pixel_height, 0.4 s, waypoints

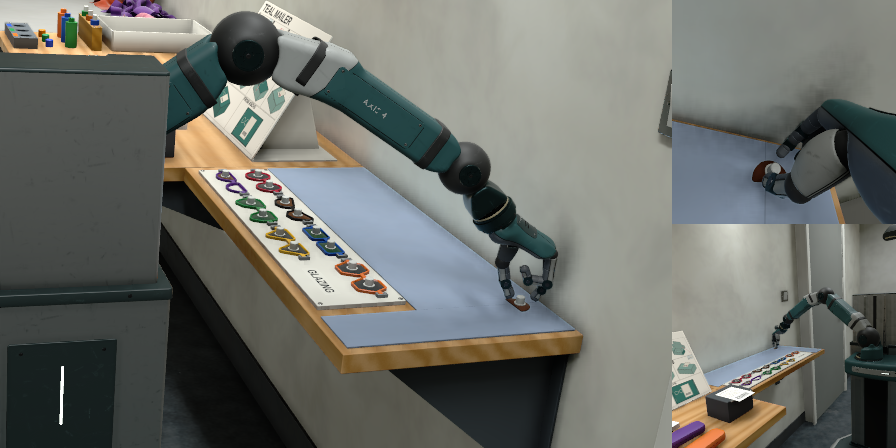R 356 630 1583, 5 98 17, 100 -4 -7, 12, tips 15 27 124, 15 66 125, 6 43 74. Base. Camera 653, 4 33 94, 99 -11 0

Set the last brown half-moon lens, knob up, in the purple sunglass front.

R522293018500500500499t500501500i500498500m500501500 B500500500
